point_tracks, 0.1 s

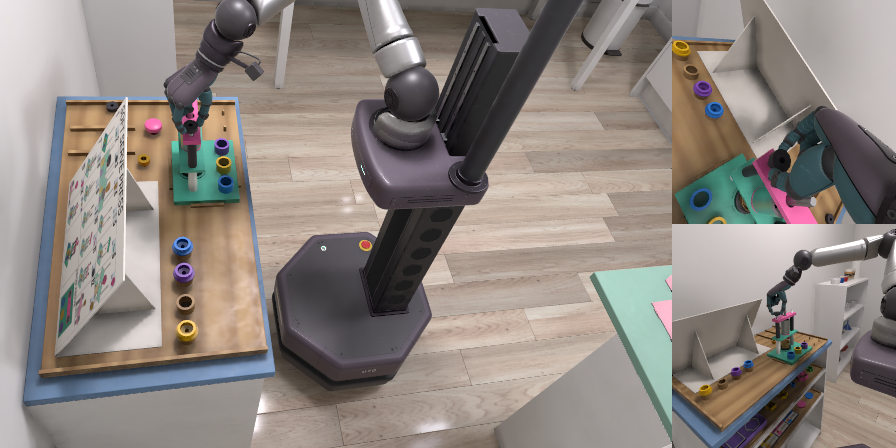R -298 -203 1191, -18 58 80, -74 46 -49, 13, tips 15 26 124, 15 65 125, 7 45 63, -10 43 56, -22 42 51. Base. Camera 1116, 17 -58 -79
0: (188.2, 78.8, 1.095)
1: (196.7, 121.1, 1.199)
2: (182.7, 127.1, 1.183)
3: (0.015, 0.026, 0.124)
4: (0.015, 0.065, 0.125)
5: (0.007, 0.045, 0.063)
6: (-0.010, 0.043, 0.056)
7: (-0.022, 0.042, 0.051)
base: (0.000, 0.000, 0.000)

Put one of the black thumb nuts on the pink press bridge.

0: (188.6, 80.9, 1.099)
1: (194.3, 124.1, 1.199)
2: (185.8, 127.7, 1.189)
3: (0.016, 0.044, 0.119)
4: (0.018, 0.047, 0.120)
7: (-0.021, 0.041, 0.051)
